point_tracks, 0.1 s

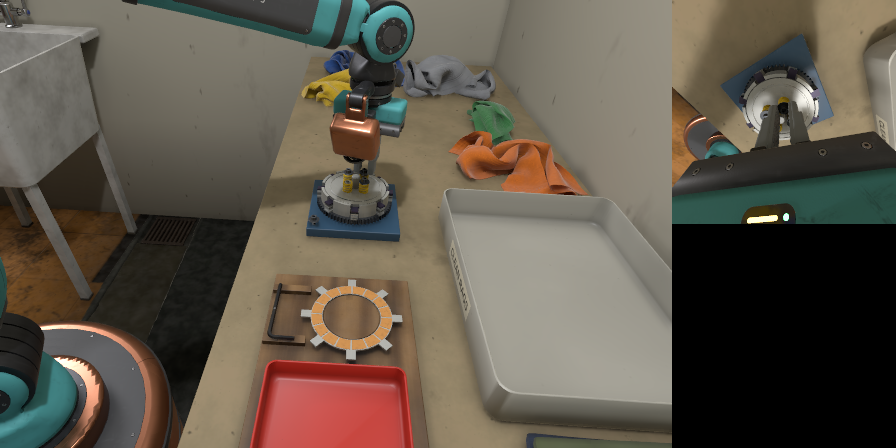R 51 -103 738, -4 79 61, 95 22 -23, 14. Camera 460, 4 -79 -61
0: (370.0, 97.9, 0.665)
1: (354.7, 162.6, 0.742)
2: (373.2, 166.2, 0.734)

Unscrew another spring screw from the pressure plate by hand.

0: (370.1, 97.9, 0.666)
1: (358.2, 164.4, 0.738)
2: (369.5, 164.3, 0.740)
